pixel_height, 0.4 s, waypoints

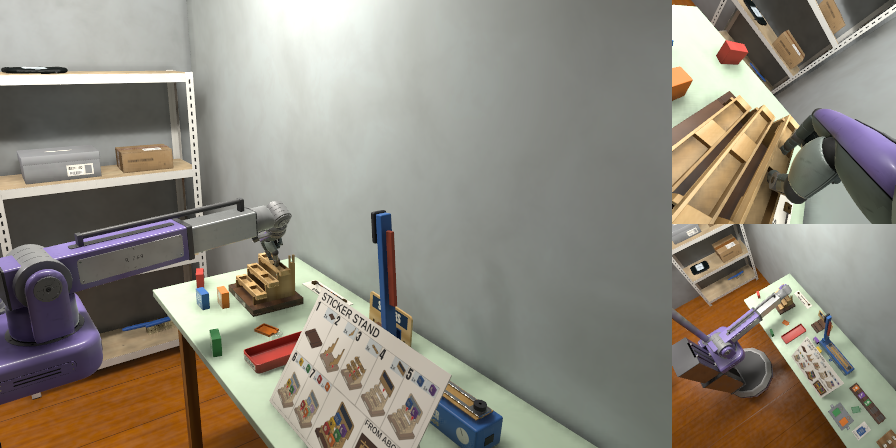R -203 670 1620, 19 97 12, -52 0 85, 8, tips 15 26 122, 16 65 123, 7 33 70, -8 28 64, -17 31 57. Base. Camera 797, 0 31 95, 100 -1 0

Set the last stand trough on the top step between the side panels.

R272260127500500500503t500497500i500503500m500500500r500500500l501500500 B500500500
